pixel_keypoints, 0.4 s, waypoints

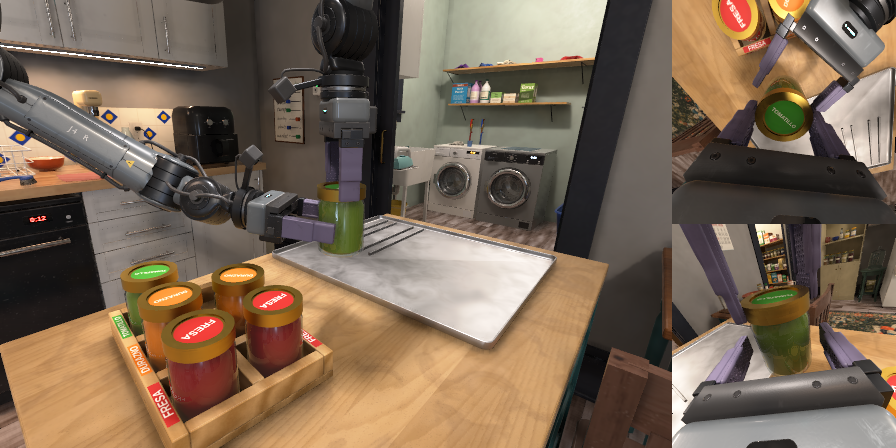R -4 -3 533, 98 16 -14, -19 29 -94, 94. L 8 -55 514, -1 95 30, -24 -29 93, 72. Base. Camera 330, 1 -95 -30

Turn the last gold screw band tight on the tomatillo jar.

R371482465456487460430519461 L505315498496435488511451510 B500500500
